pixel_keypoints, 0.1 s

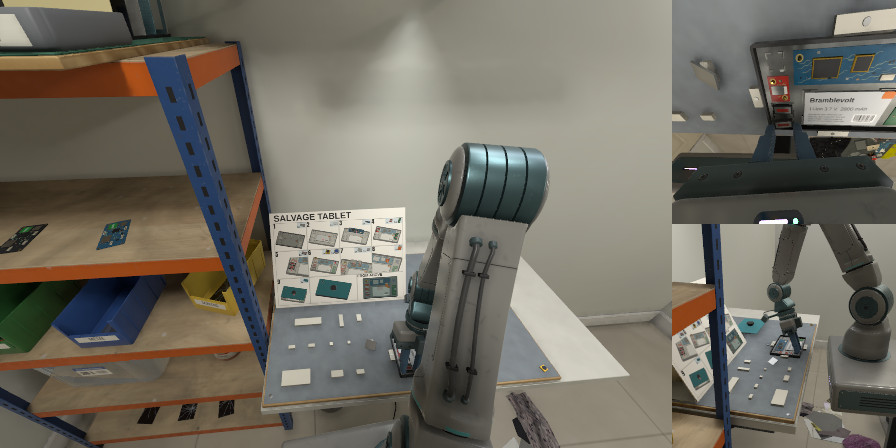R 188 363 660, -10 96 26, 99 7 14, 25. Base. Camera 731, 0 -79 -61

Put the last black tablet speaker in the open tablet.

R581653503565714503579713502 B500500500
